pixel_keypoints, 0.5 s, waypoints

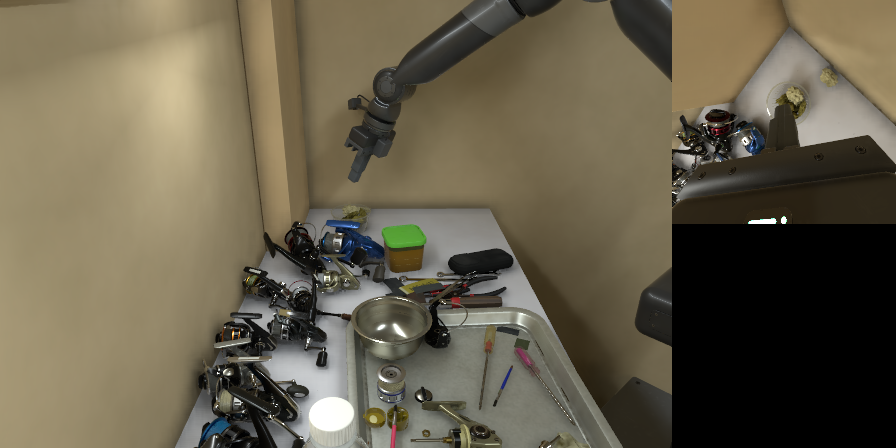R 42 -109 1178, -34 77 53, 63 -23 74, 0. Camera 1295, -5 -90 -43

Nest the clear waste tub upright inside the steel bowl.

R534369502510434514532429523
